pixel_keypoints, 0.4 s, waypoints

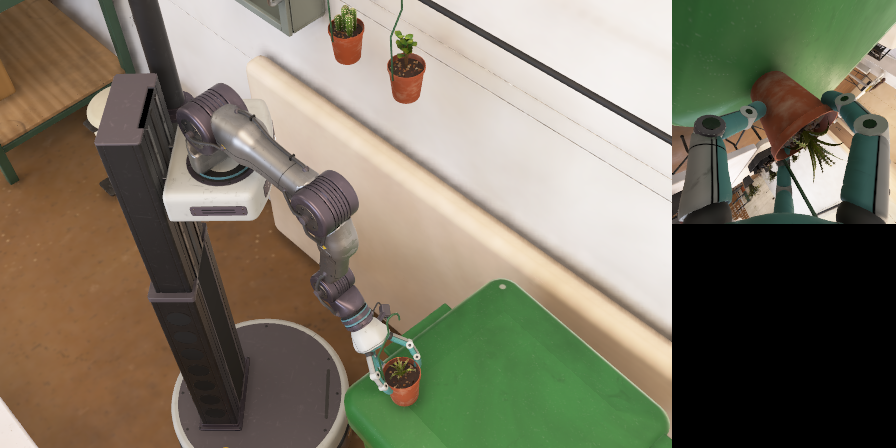R 116 293 1622, 54 82 21, 45 -6 -89, 63, tips 0 -26 122, 39 23 123, -37 21 123. Camera 2403, -6 -62 -78

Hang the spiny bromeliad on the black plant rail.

R531617473555690470573694477t500507498i479491497m520491497
